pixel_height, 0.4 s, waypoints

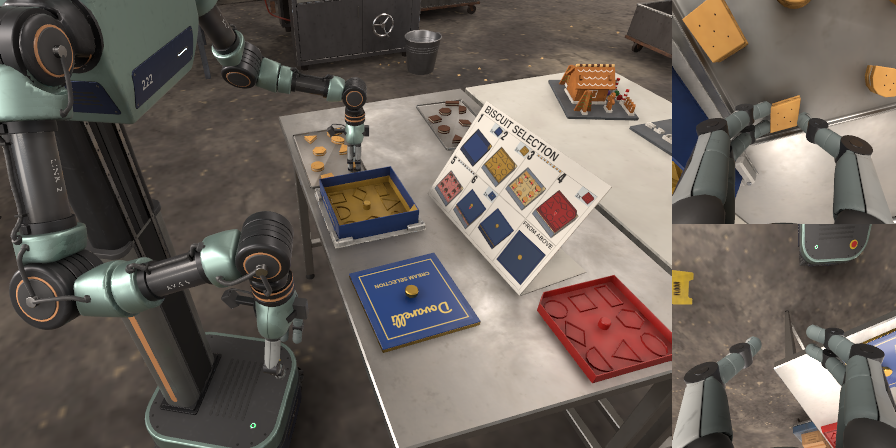R -106 637 429, 0 100 0, 18 0 98, 50, tips 0 -34 145, 12 33 146, -12 33 146. L 31 795 1217, 0 100 0, 11 0 99, 26, tips 0 22 145, 12 -21 146, -12 -21 146. Base. Camera 822, -2 65 76, 100 4 0

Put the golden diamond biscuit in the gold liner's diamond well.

R284351185500500500499t500500500i500500500m500500500 L355150086500510499485t500496499i500503499m500504499 B500500500
